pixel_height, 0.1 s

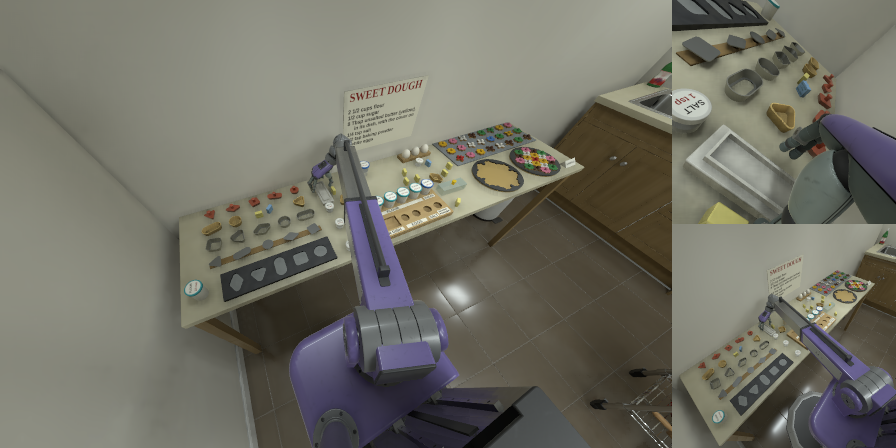R -72 771 800, -2 100 -1, -91 -3 -42, 76, tips 15 2 122, 24 92 122, 6 93 123, -8 31 78, -19 32 71. Base. Camera 811, 0 80 60, 100 0 0

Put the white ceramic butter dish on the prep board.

R320189021500500500482t500511500i500491501m500489500r500500499l500500500
